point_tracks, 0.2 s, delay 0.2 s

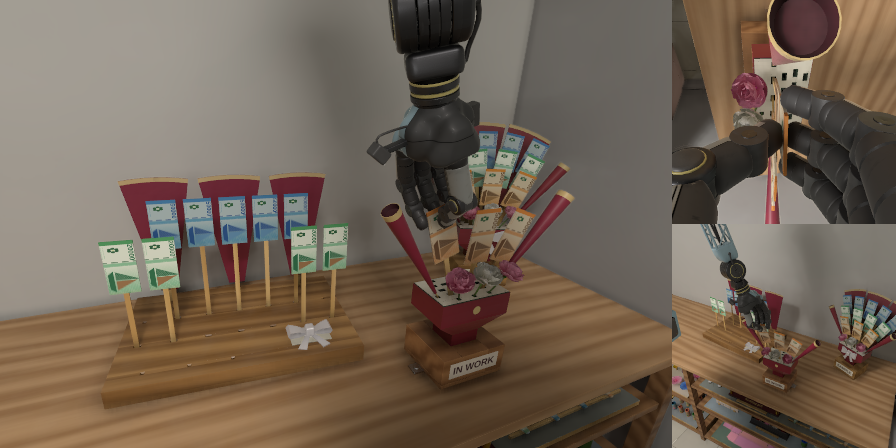R 161 -19 561, 21 78 58, -39 -48 79, 0, tips 0 -11 175, 30 6 178, 0 8 178, -30 7 178. Base. Camera 490, 3 -94 -33
0: (436.0, 138.7, 0.490)
1: (443.9, 213.4, 0.553)
2: (436.0, 207.5, 0.568)
3: (0.000, -0.011, 0.175)
4: (0.030, 0.006, 0.178)
5: (0.000, 0.008, 0.178)
6: (-0.030, 0.007, 0.178)
base: (0.000, 0.000, 0.000)

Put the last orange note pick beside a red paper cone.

0: (437.8, 147.1, 0.497)
1: (445.3, 220.0, 0.559)
2: (437.4, 213.9, 0.575)
3: (0.000, 0.002, 0.168)
4: (0.030, -0.001, 0.175)
5: (0.000, 0.000, 0.174)
6: (-0.030, 0.001, 0.175)
